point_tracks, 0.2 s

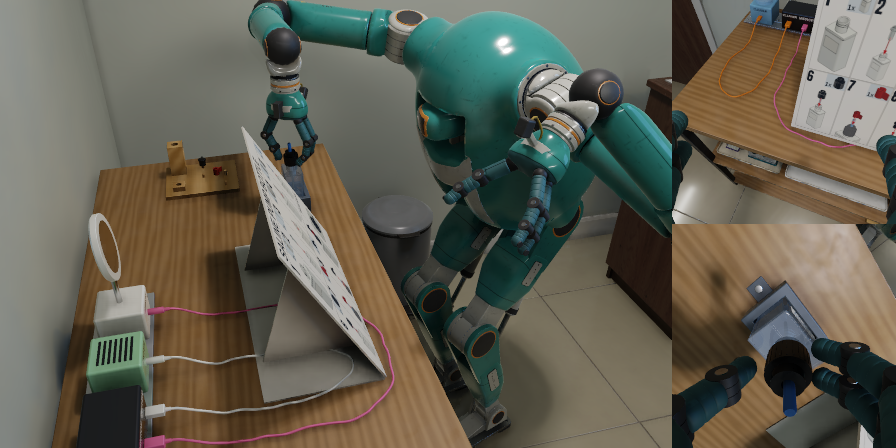R -99 -148 1362, 2 86 52, 93 18 -34, 38, tips 0 -28 145, 12 27 146, -12 27 146. L 214 -10 899, -67 75 -1, -50 -44 75, 126, tips 0 75 145, 12 -74 147, -12 -74 147. Base. Camera 1542, -2 -84 -55
0: (285.3, 101.1, 1.300)
1: (276.8, 152.5, 1.372)
2: (301.0, 156.2, 1.353)
3: (0.000, -0.028, 0.145)
4: (0.012, 0.027, 0.146)
5: (-0.012, 0.027, 0.146)
10: (541.5, 153.3, 0.899)
11: (452.6, 195.2, 0.953)
12: (522.3, 239.7, 0.844)
13: (0.000, 0.075, 0.145)
14: (0.012, -0.074, 0.147)
15: (-0.012, -0.074, 0.147)
base: (0.000, 0.000, 0.000)

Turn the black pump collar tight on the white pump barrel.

0: (284.9, 101.3, 1.299)
1: (275.4, 155.3, 1.360)
2: (302.3, 153.8, 1.363)
5: (-0.012, 0.026, 0.146)
10: (541.5, 153.1, 0.899)
11: (452.6, 195.1, 0.953)
12: (522.4, 239.6, 0.844)
